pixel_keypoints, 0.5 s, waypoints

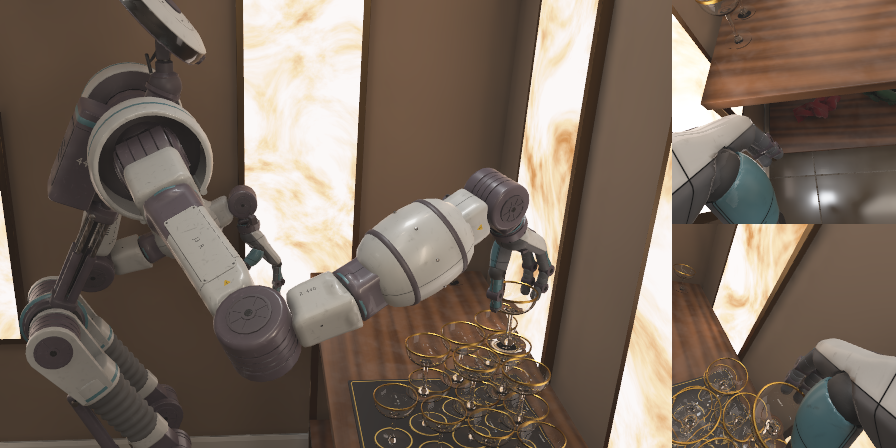R 330 132 1422, -4 93 38, 77 -21 60, 75, tips 22 11 153, 30 107 154, 5 105 154. L -230 186 2135, -34 94 -4, -79 -31 -53, 119, tips 21 14 152, 30 -130 154, 6 -130 154. Base. Camera 1732, 4 -93 -38

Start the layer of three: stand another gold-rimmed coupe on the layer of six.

R681538505659634508687616501t500511500i500492500m500496499 L432537500i500500500m500500500
